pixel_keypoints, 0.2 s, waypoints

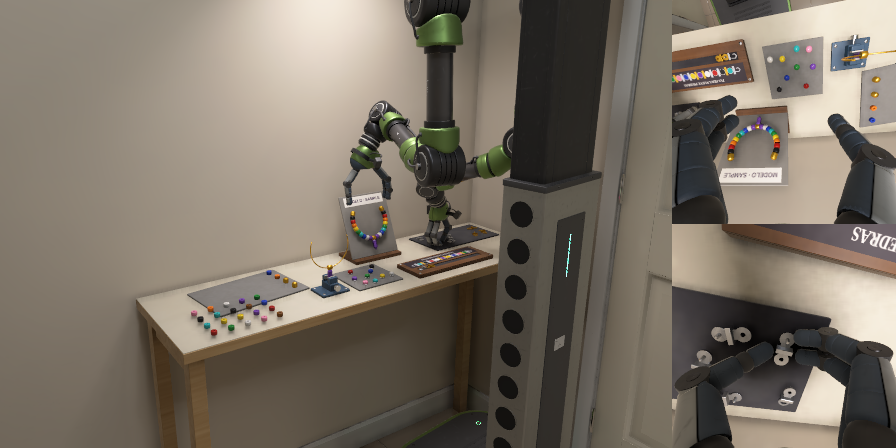R 355 70 2111, 4 97 24, -64 21 -74, 20, tips 0 -19 129, 12 18 130, -12 18 131. L 94 -79 1797, 8 95 29, -94 17 -31, 100, tips 0 59 146, 12 -58 147, -12 -58 147. Base. Camera 1487, -1 -96 -29

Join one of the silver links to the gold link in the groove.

R602479500604528498599531502t500505500i500495500m500495499 L528398500511463499550453501t500500500i500500500
